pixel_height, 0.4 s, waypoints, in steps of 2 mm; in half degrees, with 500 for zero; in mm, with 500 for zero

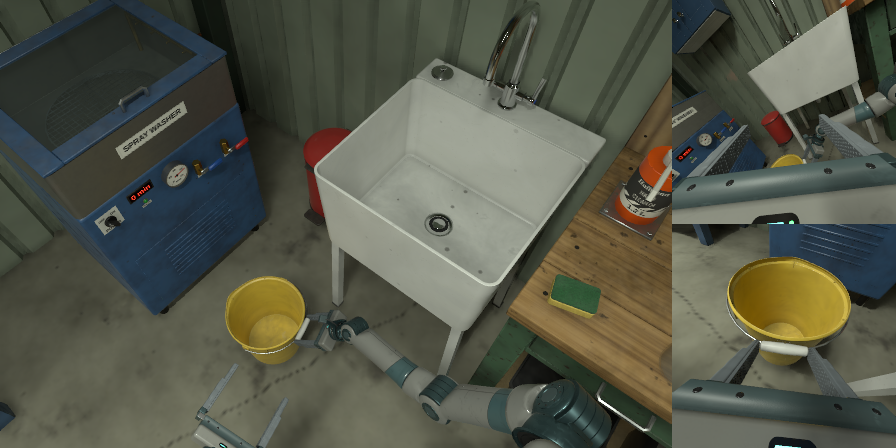R -156 1649 671, -66 69 29, 41 0 91, 90. L -212 1158 335, 42 18 89, 81 38 -45, 128. Camera 1891, -2 83 56, 100 3 0

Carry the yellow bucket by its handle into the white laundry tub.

R301322146500499499495 L257386366500500500500
